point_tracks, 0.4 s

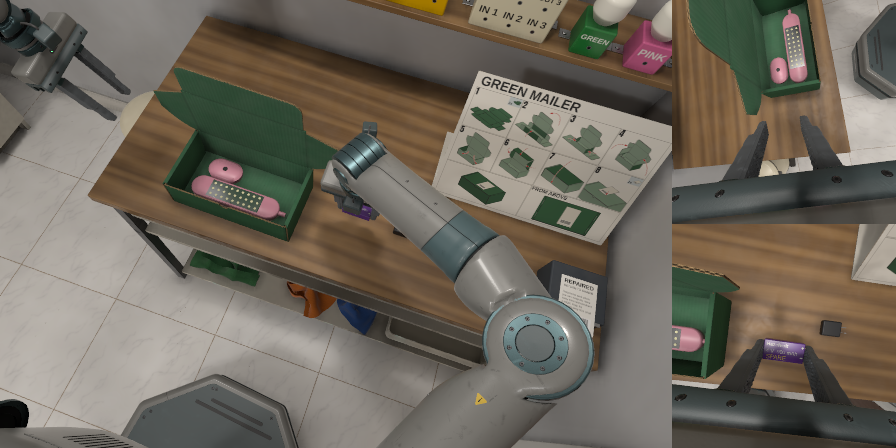R 46 -33 900, 3 22 98, 94 33 -10, 60. L -437 -241 861, 33 35 88, -34 91 -24, 50. Base. Camera 1659, 5 -41 -91
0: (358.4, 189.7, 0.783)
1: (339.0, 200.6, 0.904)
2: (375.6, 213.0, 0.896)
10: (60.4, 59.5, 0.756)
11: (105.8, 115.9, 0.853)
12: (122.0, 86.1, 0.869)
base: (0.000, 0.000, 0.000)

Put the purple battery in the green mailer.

0: (288.9, 161.1, 0.798)
1: (281.2, 176.6, 0.918)
2: (311.6, 187.2, 0.911)
10: (60.5, 59.5, 0.756)
11: (105.8, 115.9, 0.853)
12: (122.1, 86.2, 0.870)
